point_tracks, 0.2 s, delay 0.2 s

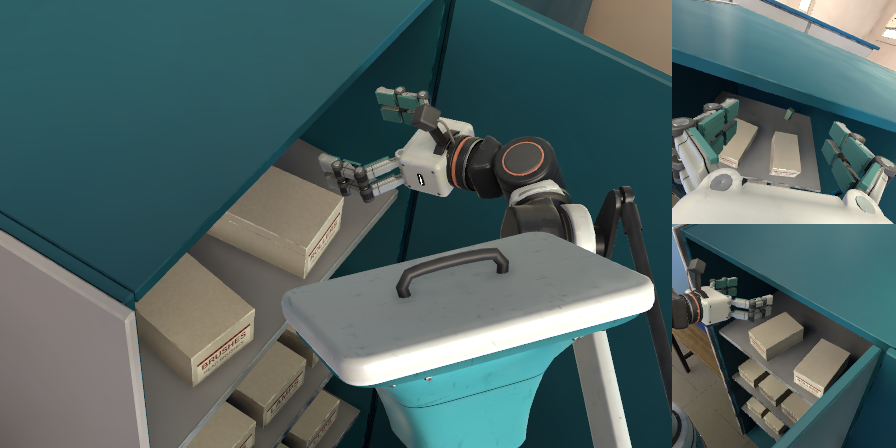R 22 -112 1422, -79 -23 56, 55 -67 49, 120. Camera 1453, 7 -64 -76
0: (432.1, 153.7, 1.354)
1: (322.0, 170.7, 1.387)
2: (381.7, 100.7, 1.456)

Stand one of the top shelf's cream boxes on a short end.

0: (428.2, 166.4, 1.378)
1: (332.3, 201.9, 1.438)
2: (383.3, 118.4, 1.488)
